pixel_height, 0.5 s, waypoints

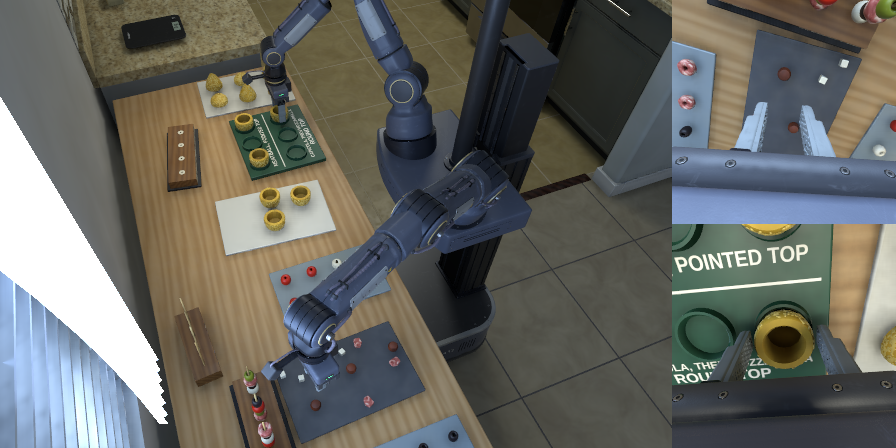R -189 1144 1393, 0 100 0, -36 0 93, 66. L -45 1024 439, 0 100 0, -53 0 85, 33. Base. Camera 1191, 0 78 63, 100 0 0

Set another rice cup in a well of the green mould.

R278107061500500500501 L314375166500500500500
